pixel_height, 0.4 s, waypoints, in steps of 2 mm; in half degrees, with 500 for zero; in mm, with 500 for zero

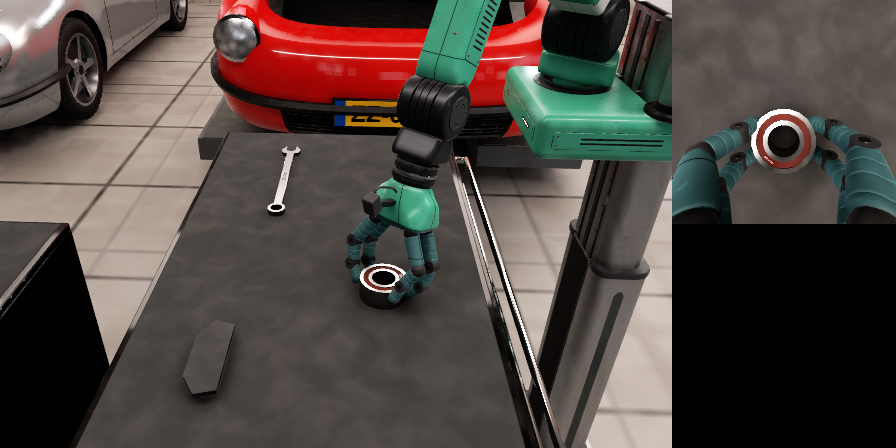R 71 510 652, -22 94 -24, -74 0 68, 51, tips 20 -33 146, 18 33 146, -18 33 147, -18 -34 146. Camera 1483, 0 54 84, 100 -1 0

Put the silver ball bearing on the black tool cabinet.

R383281486500500500525t500485500i500516500m500516500r500485500
